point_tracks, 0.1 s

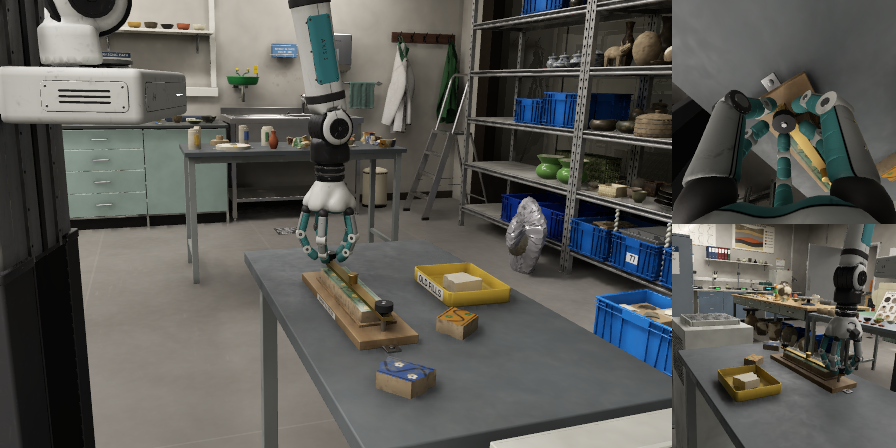R -14 58 1210, -1 97 23, 38 21 -90, 40, tips 0 -28 147, 27 -8 147, 16 23 147, -16 23 147, -26 -9 146. Base. Camera 397, 2 -97 -23
0: (328.6, 193.3, 1.183)
1: (322.6, 247.9, 1.237)
2: (333.4, 255.5, 1.183)
3: (0.000, -0.028, 0.147)
4: (0.027, -0.008, 0.147)
5: (0.016, 0.023, 0.147)
6: (-0.016, 0.023, 0.147)
7: (-0.026, -0.009, 0.146)
base: (0.000, 0.000, 0.000)

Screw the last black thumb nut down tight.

0: (328.5, 193.1, 1.183)
1: (317.3, 248.6, 1.230)
2: (338.7, 254.3, 1.191)
3: (0.000, -0.028, 0.146)
4: (0.027, -0.009, 0.146)
